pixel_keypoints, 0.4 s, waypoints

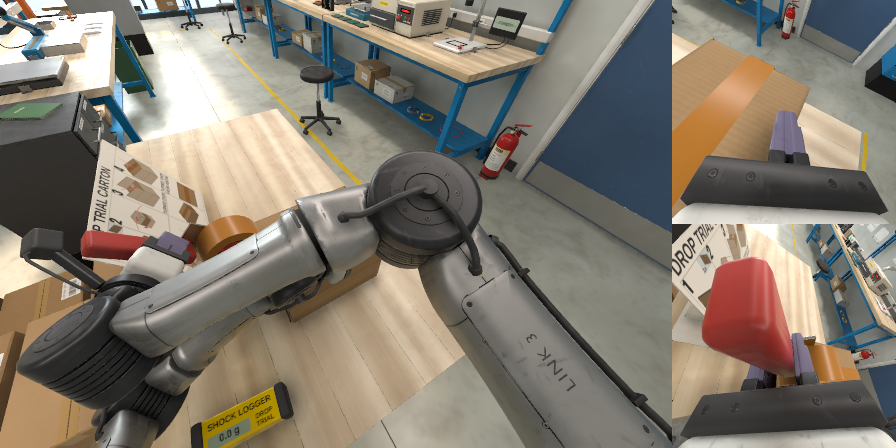R -257 40 379, -22 -44 87, 62 -75 -23, 22. L 27 38 503, 59 -22 78, 76 46 -45, 0. Base. Head -12 50. Camera 625, 0 -64 -77

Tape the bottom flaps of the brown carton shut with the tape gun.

R324569479348512480357498501 L473558511516533510508526510 B500500500 E500500
